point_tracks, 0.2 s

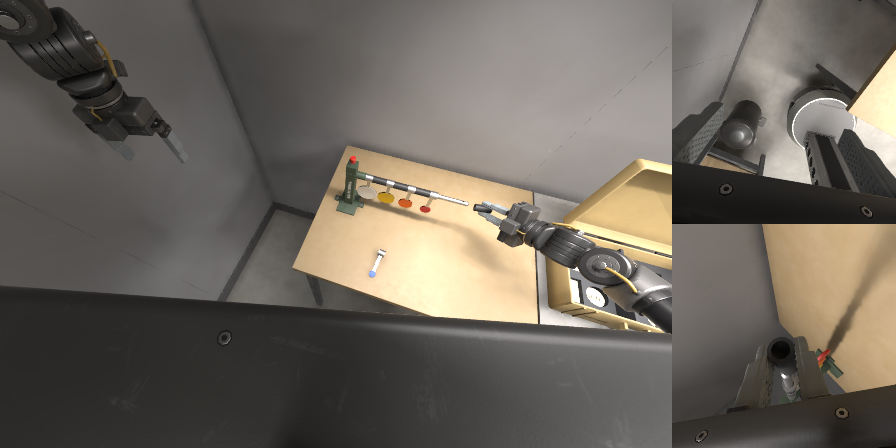R 442 -44 721, -42 -48 77, -6 86 50, 21. L -386 -148 521, 0 48 88, 100 6 -3, 110. Camera 776, 0 -48 -88
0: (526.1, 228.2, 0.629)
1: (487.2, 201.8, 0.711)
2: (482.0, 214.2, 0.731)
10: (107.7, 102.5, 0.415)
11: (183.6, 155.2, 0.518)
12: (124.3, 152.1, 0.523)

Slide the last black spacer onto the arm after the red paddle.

0: (522.3, 228.2, 0.627)
1: (483.4, 204.2, 0.715)
2: (480.2, 210.6, 0.725)
10: (107.8, 102.4, 0.415)
11: (183.7, 155.2, 0.519)
12: (124.4, 152.1, 0.523)
